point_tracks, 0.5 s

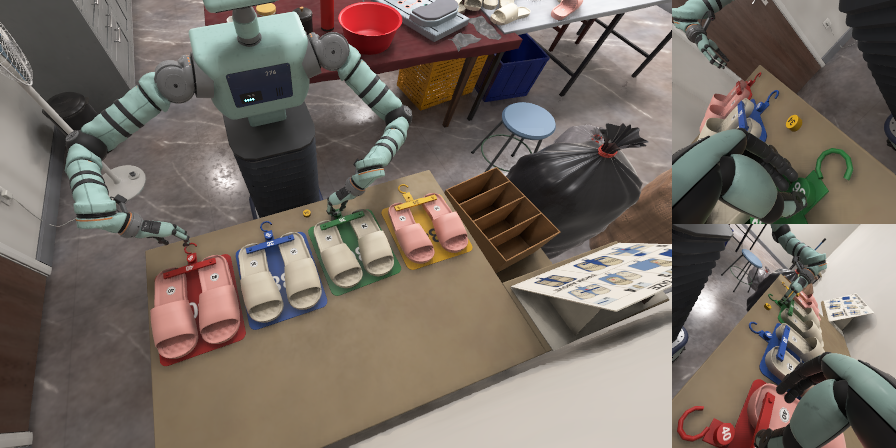R -452 49 882, 2 51 86, 100 -7 2, 40, tips 12 13 104, 17 66 105, 3 66 106. L 5 -47 1049, 0 51 86, 93 -33 19, 12, tips 13 -26 105, 18 -50 106, 3 -50 106. Base. Camera 1715, 0 -50 -86
0: (152.1, 218.1, 0.779)
1: (163.4, 241.2, 0.882)
2: (184.9, 239.8, 0.883)
3: (0.012, 0.013, 0.104)
4: (0.017, 0.066, 0.105)
5: (0.003, 0.066, 0.106)
10: (336.5, 187.2, 0.946)
11: (340.9, 207.5, 1.052)
12: (332.1, 210.5, 1.046)
13: (0.013, -0.026, 0.105)
14: (0.018, -0.050, 0.106)
15: (0.003, -0.050, 0.106)
base: (0.000, 0.000, 0.000)

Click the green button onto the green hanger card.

0: (151.9, 217.8, 0.779)
1: (163.3, 241.0, 0.882)
2: (184.7, 239.5, 0.883)
4: (0.018, 0.065, 0.105)
5: (0.003, 0.066, 0.105)
10: (336.3, 189.8, 0.958)
11: (339.0, 210.2, 1.063)
12: (333.5, 212.1, 1.059)
13: (0.013, -0.035, 0.105)
14: (0.018, -0.042, 0.106)
15: (0.003, -0.041, 0.106)
